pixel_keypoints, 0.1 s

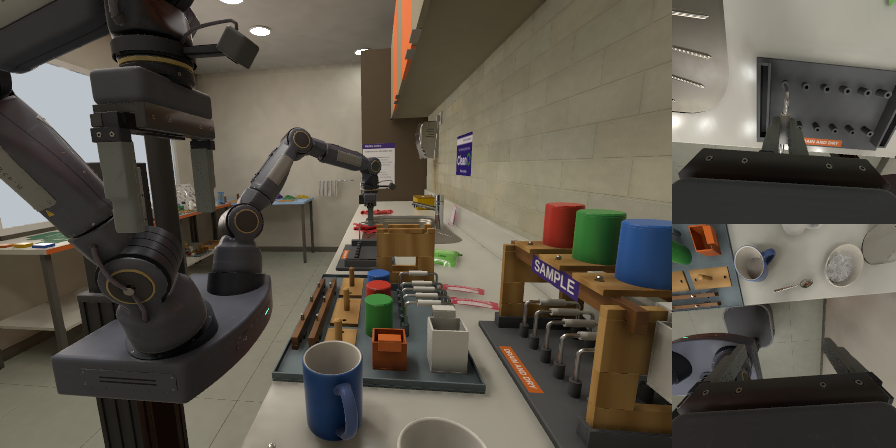R -166 -15 324, 3 98 18, -13 18 -98, 110. L 140 -5 1270, 3 98 17, -13 18 -98, 11. Base. Camera 341, -3 -98 -18

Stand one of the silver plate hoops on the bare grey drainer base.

R324291500372466500290492499 L533454502533500507534498498
